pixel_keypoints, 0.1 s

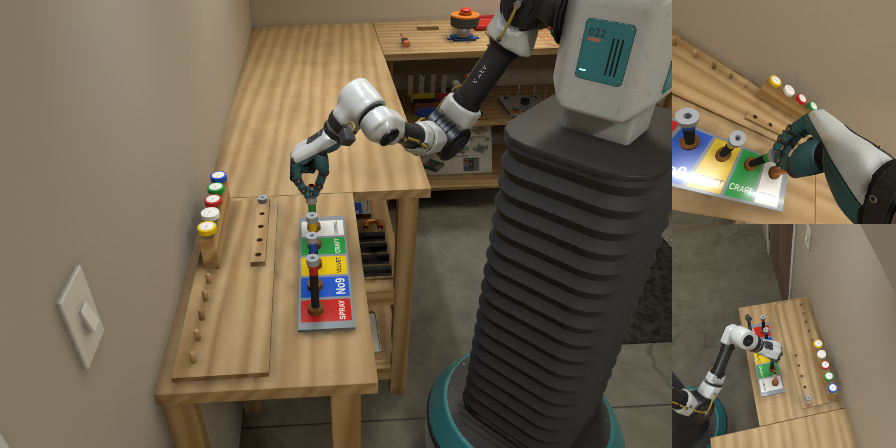R -53 -72 1193, 2 82 57, -100 -4 9, 1, tips 15 38 124, 24 54 126, 6 54 125, -10 41 66, -22 39 59. Base. Camera 784, -3 -82 -57

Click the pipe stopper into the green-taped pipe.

R471372500478449500471448500t500504500i500496500m500497500r500500500l500500500 B500500500
